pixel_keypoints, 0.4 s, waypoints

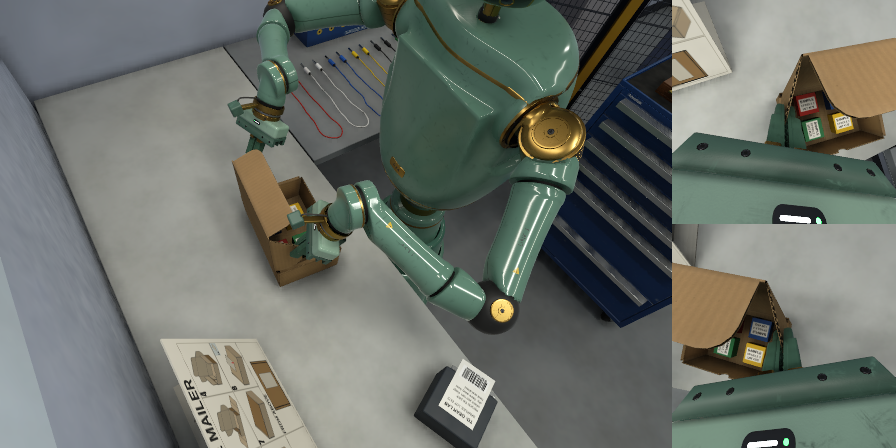R -201 -147 986, -37 78 50, -78 -55 29, 2. L -82 56 867, -58 42 69, -2 -86 51, 2. Base. Camera 945, 10 -53 -84

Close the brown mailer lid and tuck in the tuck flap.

R453362497427420498424413498 L496467560461519524465527530 B500500500
